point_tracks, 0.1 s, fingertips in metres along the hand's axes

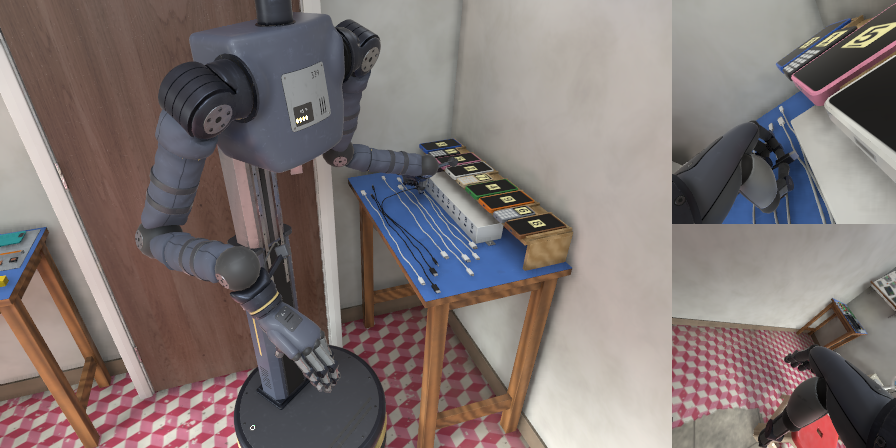R -54 252 816, 5 84 54, 87 22 -43, 96, tips 15 -12 123, 21 106 124, 4 106 125, -13 107 122, -28 104 102. L 301 -123 1660, 11 70 71, 25 67 -70, 0, tips 18 -38 105, 19 -55 107, 6 -45 63, -10 -43 56, -22 -42 51. Base. Camera 830, -5 -84 -54
0: (299.1, 314.1, 0.751)
1: (278.9, 351.4, 0.840)
2: (333.3, 374.3, 0.791)
3 thumb: (0.015, -0.012, 0.123)
4 index: (0.021, 0.106, 0.124)
5 middle: (0.004, 0.106, 0.125)
6 ring: (-0.013, 0.107, 0.122)
7 little: (-0.028, 0.104, 0.102)
10: (417.5, 163.8, 1.576)
11: (417.8, 191.3, 1.653)
12: (415.8, 188.0, 1.667)
13 thumb: (0.018, -0.038, 0.105)
14 index: (0.019, -0.055, 0.107)
15 middle: (0.006, -0.045, 0.063)
16 ring: (-0.010, -0.043, 0.056)
17 little: (-0.022, -0.042, 0.051)
base: (0.000, 0.000, 0.000)

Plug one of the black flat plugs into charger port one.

0: (299.1, 314.3, 0.750)
1: (279.0, 351.6, 0.840)
2: (333.3, 374.5, 0.790)
10: (417.1, 163.6, 1.579)
11: (418.3, 192.9, 1.646)
12: (416.3, 189.9, 1.662)
13 thumb: (0.019, -0.051, 0.098)
14 index: (0.022, -0.042, 0.099)
15 middle: (0.006, -0.045, 0.062)
16 ring: (-0.010, -0.043, 0.055)
17 little: (-0.021, -0.042, 0.051)
